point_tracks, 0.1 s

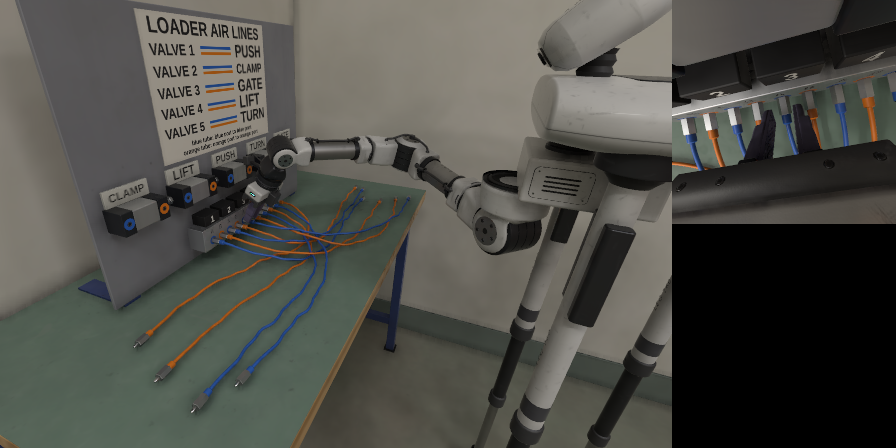R -240 -24 993, -47 69 55, 39 -40 83, 22. Base. Camera 503, 2 -90 -44
0: (265.7, 182.6, 0.927)
1: (245.9, 217.3, 0.975)
2: (254.7, 211.7, 1.011)
base: (0.000, 0.000, 0.000)

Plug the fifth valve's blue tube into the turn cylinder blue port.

0: (270.3, 176.9, 0.896)
1: (249.6, 213.1, 0.944)
2: (258.4, 207.4, 0.979)
